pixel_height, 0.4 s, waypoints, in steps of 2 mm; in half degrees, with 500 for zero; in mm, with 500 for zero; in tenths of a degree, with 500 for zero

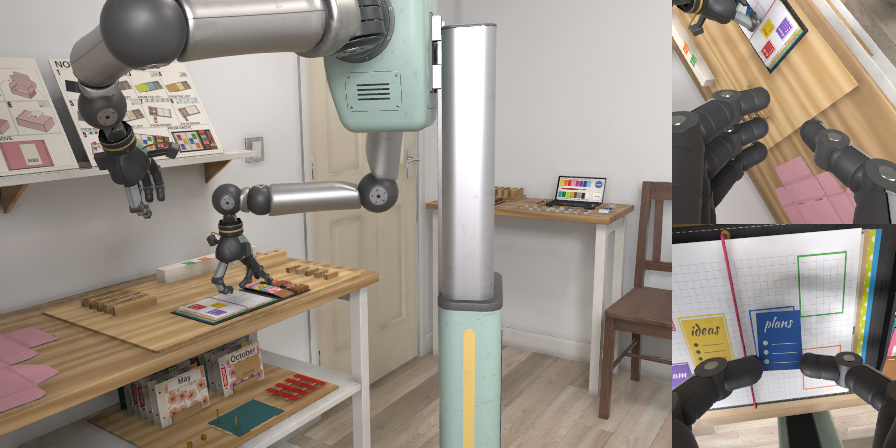R -261 455 1559, 2 100 9, 63 -9 77, 23, tips 0 -23 129, 23 93 136, 0 18 130, -23 92 138. L -368 180 1230, 7 79 61, 5 60 -80, 22, tips 0 21 145, 23 -19 146, 0 -19 146, -23 -19 147. Base. Camera 1300, -1 19 98, 100 3 0

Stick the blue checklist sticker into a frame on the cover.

R236290422500500500485t500502499i500500500m500497499r500504496 L146202560500500500501t500499500i500500500m500499500r500500500 B500500500
